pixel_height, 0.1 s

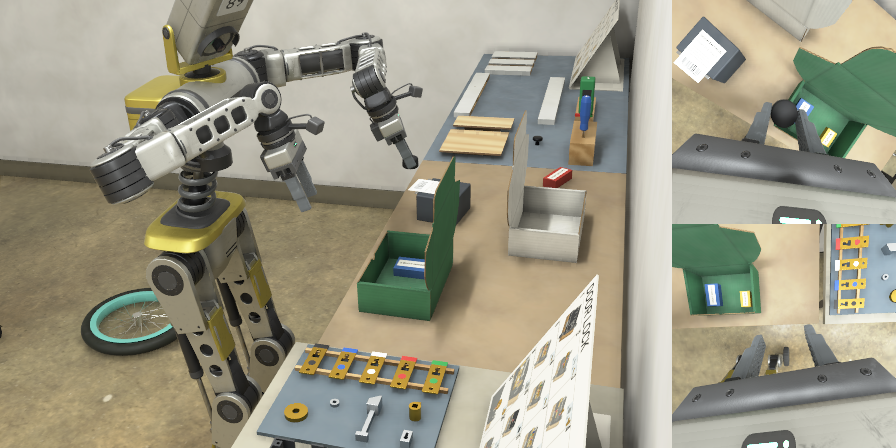R -96 657 1402, 34 94 -5, -14 0 -99, 55. L 123 730 1735, 40 91 2, 4 1 -100, 34. Base. Camera 989, -3 46 89, 100 6 0

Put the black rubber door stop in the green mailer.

R306196332500500500500 L410181226500511500497 B500500500
